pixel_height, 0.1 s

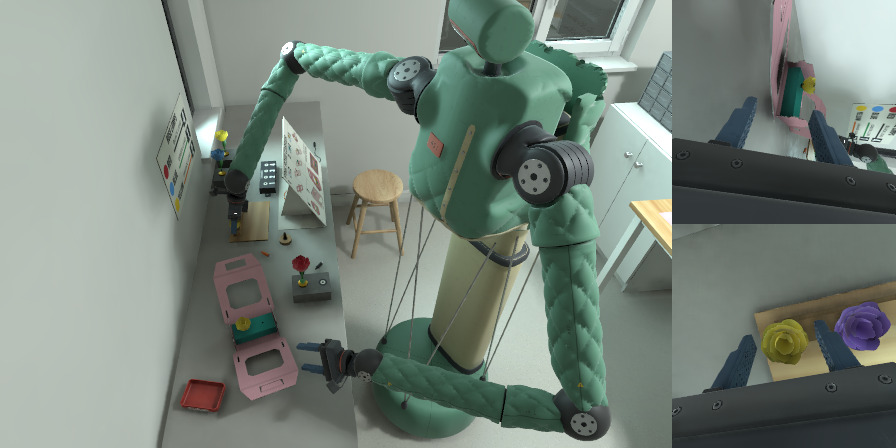R -402 1180 1241, -20 98 -1, -7 0 100, 67. L -105 1170 669, -89 33 32, -17 -88 44, 60. Base. Camera 1244, -1 69 72, 100 1 0

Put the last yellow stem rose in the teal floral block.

R234223060500500500500 L303356074500500500500 B500500500
